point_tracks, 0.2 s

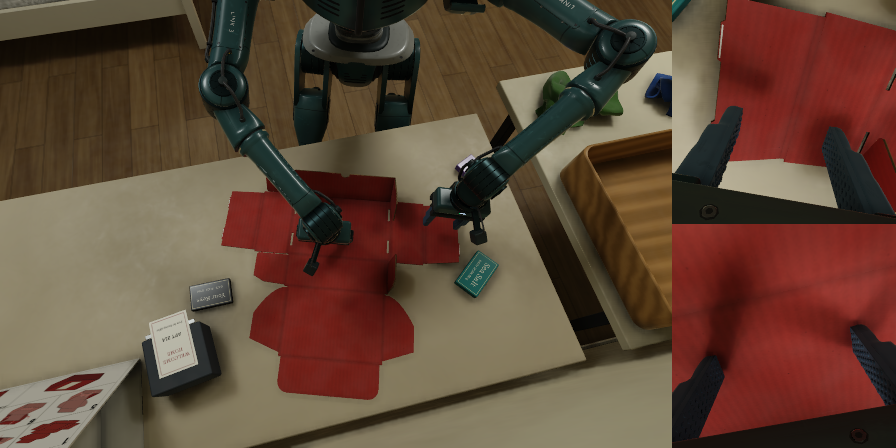R -24 32 938, 0 17 99, -100 -8 2, 95. L 242 -4 891, -13 37 92, -99 -12 -9, 60. Base. Camera 896, 1 -38 -92
0: (323.1, 228.9, 0.819)
1: (348.7, 238.4, 0.936)
2: (301.1, 234.5, 0.939)
10: (463.6, 198.9, 0.780)
11: (424.0, 218.9, 0.888)
12: (458.0, 223.3, 0.895)
base: (0.000, 0.000, 0.000)

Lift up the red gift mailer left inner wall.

0: (323.4, 230.8, 0.834)
1: (348.5, 239.4, 0.952)
2: (301.5, 235.4, 0.953)
10: (479.9, 209.2, 0.813)
11: (434.4, 225.5, 0.913)
12: (465.1, 231.3, 0.930)
